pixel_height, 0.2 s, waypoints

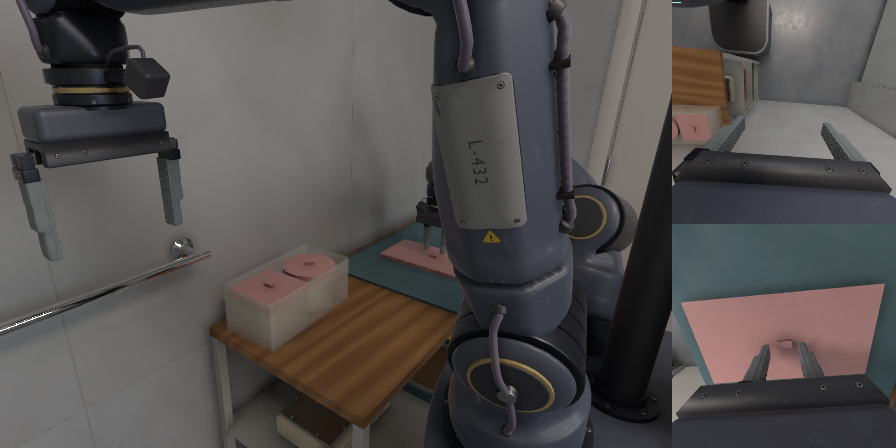R 293 479 1130, 0 100 0, -78 0 63, 40. L -220 147 394, 0 100 0, -63 0 -78, 110. Base. Camera 534, 0 34 94, 100 0 0

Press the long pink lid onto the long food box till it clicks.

R433251040500500500500 L117227387 B500500500
